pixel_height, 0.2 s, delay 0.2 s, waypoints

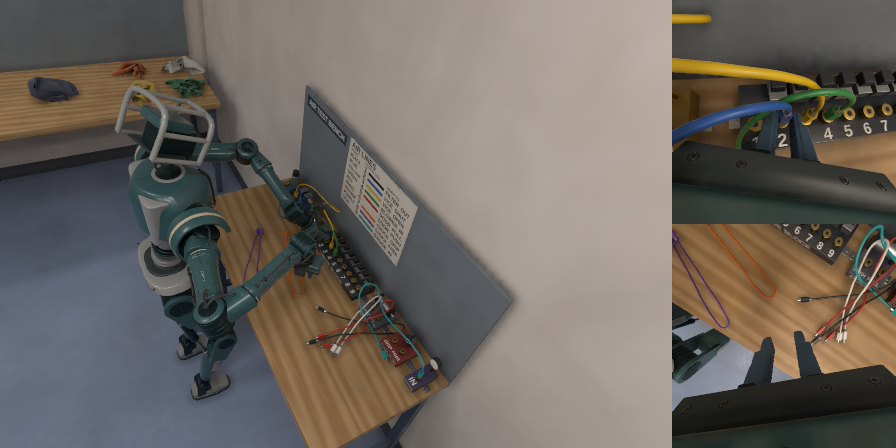R 32 1057 824, 8 96 28, 96 0 -27, 27. L 117 1263 1193, 68 72 14, 20 0 -98, 16. Base. Camera 1344, 9 70 71, 99 -13 0

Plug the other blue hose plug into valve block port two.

R303272286 L325235075500500500485 B500499500
